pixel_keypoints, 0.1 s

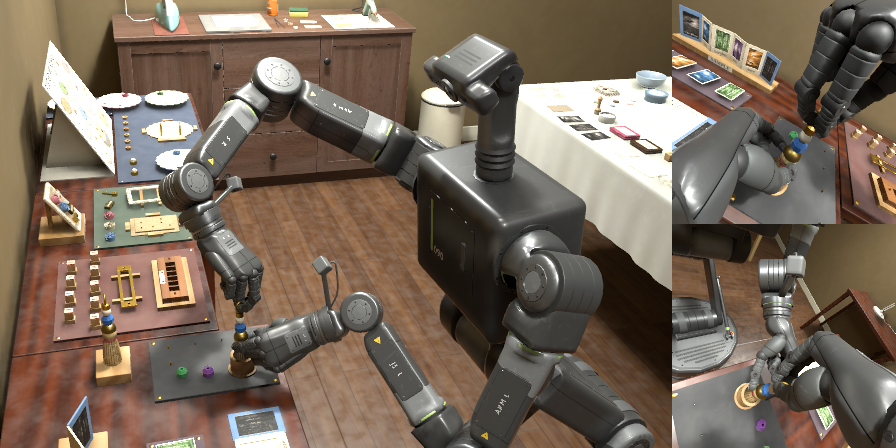R -162 136 1306, -4 87 49, 83 30 -47, 0, tips 14 40 124, 23 49 125, 6 51 125, -10 43 56, -22 42 51. L -163 208 1337, -72 17 68, 59 -37 72, 8, tips 15 -31 124, 15 -64 125, 6 -45 62, -10 -43 56, -22 -42 51. Base. Camera 1708, 4 -87 -48

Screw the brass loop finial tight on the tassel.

R405527499404612501409620497t502508497i499496498m500496498r500500500l500500500 L453666501412669499405677503t502480493i503521492m500500500r500501500l501500500 B500500500
